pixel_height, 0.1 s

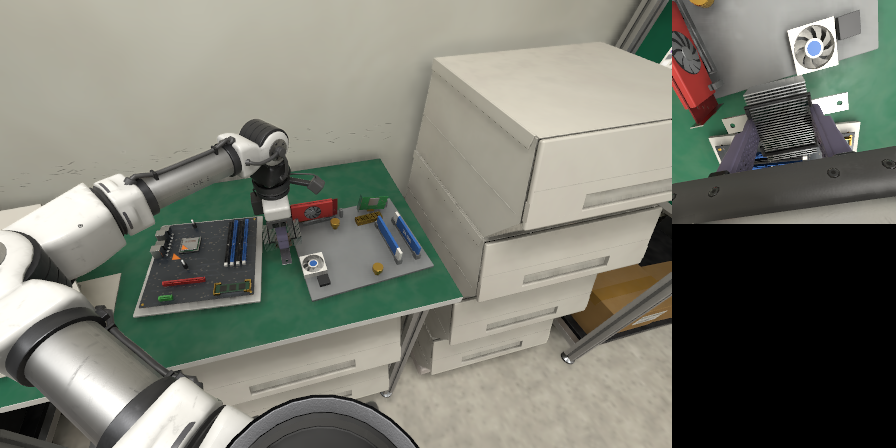R -119 511 459, 1 100 0, 25 -1 -97, 54. Base. Camera 597, 0 73 69, 100 0 0

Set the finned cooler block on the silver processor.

R253229090500504500490
